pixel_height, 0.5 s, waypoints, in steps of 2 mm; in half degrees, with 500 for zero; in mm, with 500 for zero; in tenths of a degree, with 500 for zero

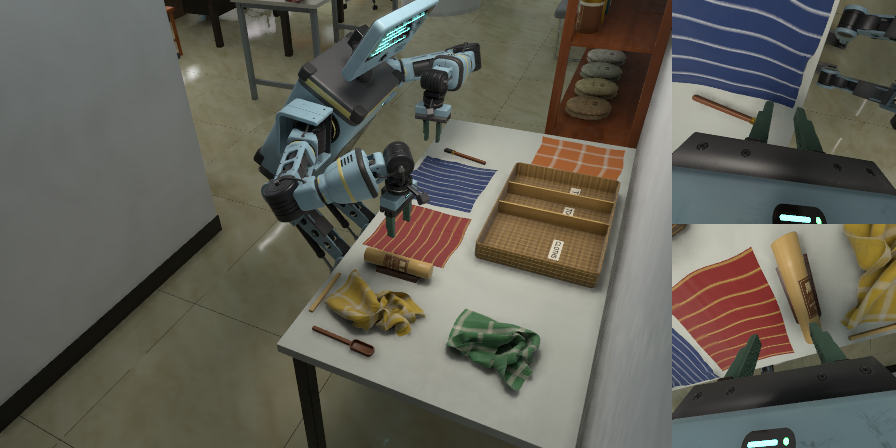R 110 897 1178, 1 100 5, -60 5 -80, 68. L 272 923 1702, 0 100 0, -88 0 47, 30. Base. Camera 1825, -4 60 80, 100 7 0

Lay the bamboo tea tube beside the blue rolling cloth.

R397241449495482500503 B500500500
